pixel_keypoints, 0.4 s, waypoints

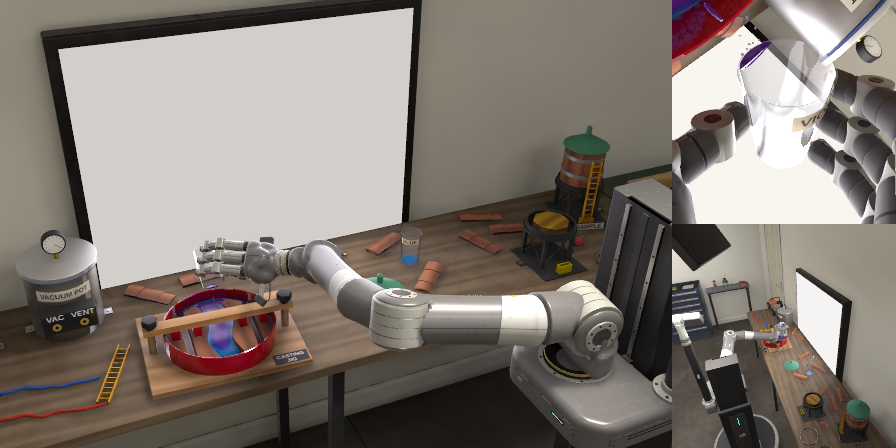R -298 99 1909, -94 4 34, -33 -36 -87, 49, tips 0 -37 176, 30 35 178, 0 35 178, -30 31 178. Base. Camera 1226, 1 -86 -51

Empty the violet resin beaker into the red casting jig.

R422560498381564495371557500t500509498i500495499m500494499r500497500 B500500500
